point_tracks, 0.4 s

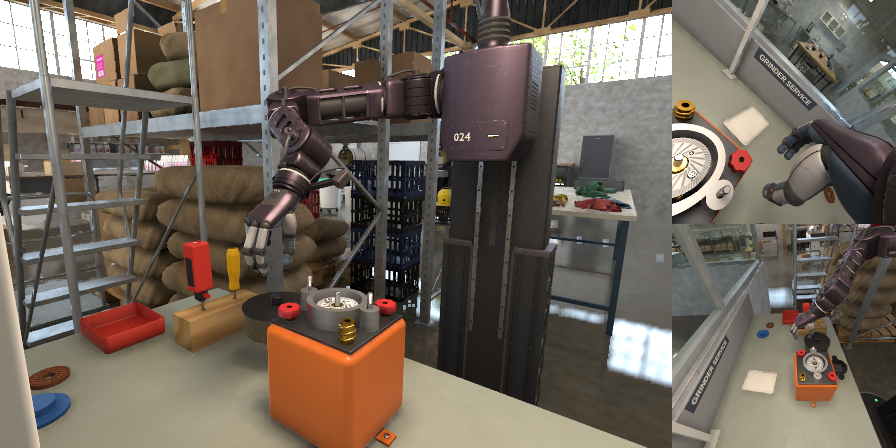R -96 62 567, 0 98 18, -61 14 -78, 39, tips 13 13 105, 20 65 105, 6 65 105, -8 33 55, -18 33 50. Base. Camera 409, 0 -98 -18
0: (271.4, 185.8, 0.545)
1: (287.1, 258.4, 0.590)
2: (259.0, 267.0, 0.544)
3: (0.013, 0.013, 0.105)
4: (0.020, 0.065, 0.105)
5: (0.006, 0.065, 0.105)
6: (-0.008, 0.033, 0.055)
7: (-0.018, 0.033, 0.050)
base: (0.000, 0.000, 0.000)

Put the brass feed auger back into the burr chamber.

0: (274.6, 185.7, 0.539)
1: (289.9, 259.0, 0.584)
2: (261.8, 267.7, 0.538)
3: (0.013, 0.013, 0.104)
base: (0.005, 0.091, -0.001)
